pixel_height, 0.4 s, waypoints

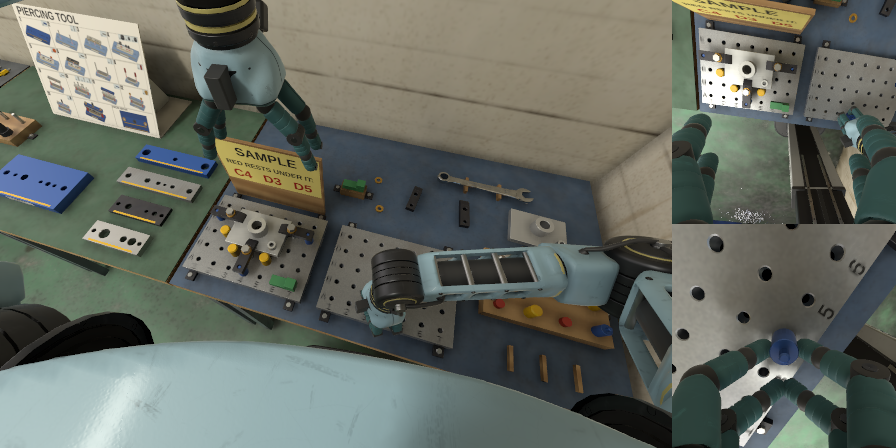R 87 589 114, 1 100 -2, 25 -2 -97, 16, tips 19 -16 130, 19 16 130, -19 5 128, -19 -6 128. L -95 259 261, 0 100 0, 99 0 -15, 112, tips 19 66 131, 19 -66 131, -19 -66 131, -19 66 131. Base. Camera 634, 0 87 49, 100 0 0

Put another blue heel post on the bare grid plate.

R377313045500500500515t500490500i500509500m500515501r500486501 L262145376 B500500500
